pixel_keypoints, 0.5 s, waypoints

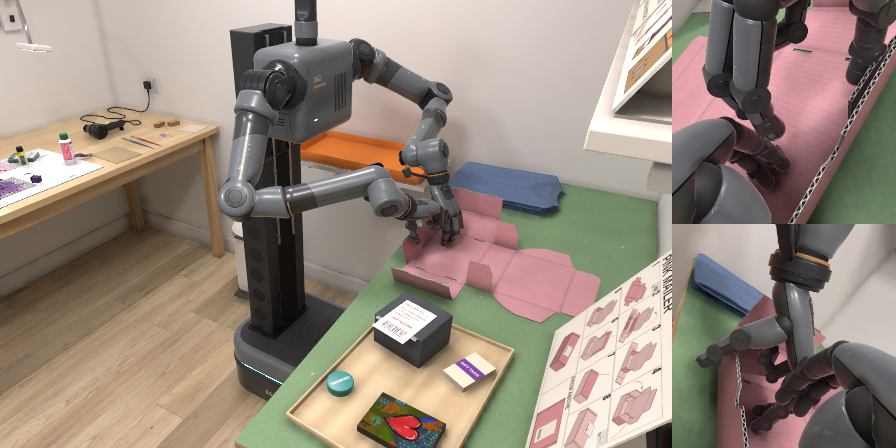R 246 18 1350, 29 73 62, 79 -55 28, 61, tips 15 8 123, 27 85 125, 6 86 124, -13 40 67. L 285 16 1439, -14 76 64, -54 -60 59, 77, tips 17 0 124, 28 -96 125, 6 -90 125, -13 -40 62. Base. Camera 741, 1 -87 -49

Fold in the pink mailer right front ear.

R591471463593532465609520450t502517501i498483500m500484500r500500500 L610464502586493505609528503t500502500i500499500m500496500r500500500 B500500500
